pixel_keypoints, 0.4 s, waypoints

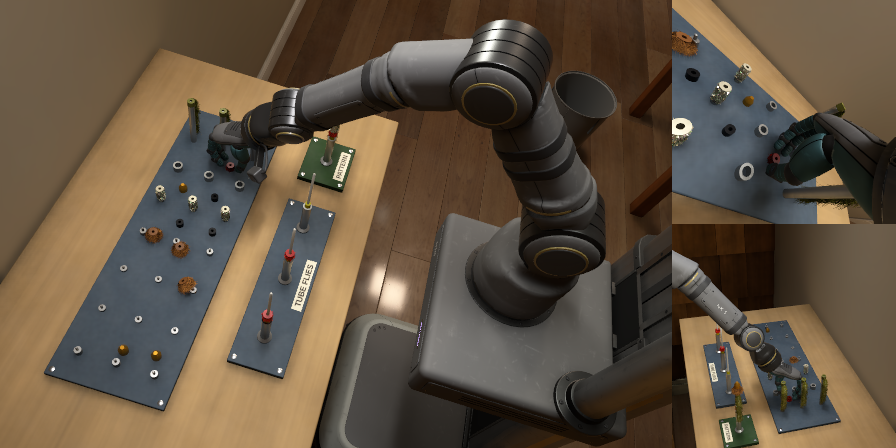R -181 -104 966, -12 48 87, -86 -49 15, 20, tips 12 23 105, 20 55 105, 5 56 105. Base. Camera 802, 16 -52 -84

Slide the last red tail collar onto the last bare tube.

R391345506403418506386405505t500500500i500500500 B500500500
